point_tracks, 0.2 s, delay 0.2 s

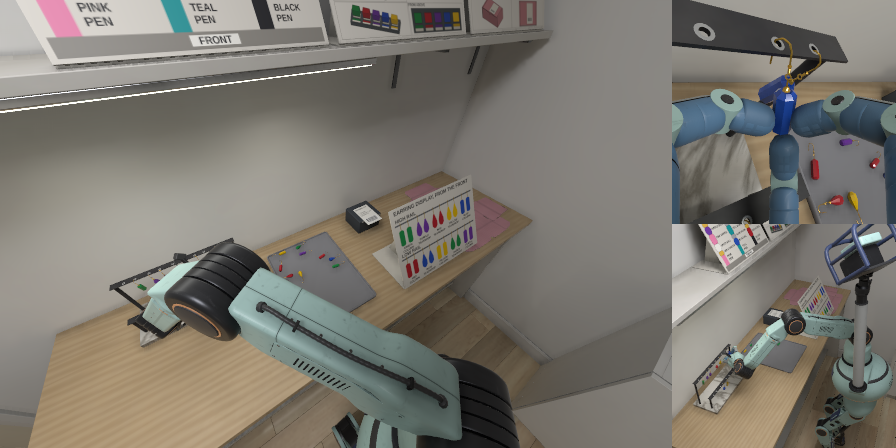R -365 110 747, 15 -42 90, 98 -4 -18, 11, tips 0 -15 132, 11 7 133, -11 7 132. Base. Camera 739, 0 -72 -70
0: (201.0, 279.2, 0.639)
1: (221.4, 256.2, 0.750)
2: (229.9, 256.1, 0.744)
3: (0.000, -0.015, 0.132)
4: (0.011, 0.007, 0.133)
5: (-0.011, 0.007, 0.132)
base: (0.000, 0.000, 0.000)

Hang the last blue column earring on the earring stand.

0: (201.0, 279.2, 0.639)
1: (219.8, 256.2, 0.751)
2: (231.5, 256.0, 0.743)
3: (0.000, -0.020, 0.132)
4: (0.017, 0.010, 0.133)
5: (-0.016, 0.009, 0.132)
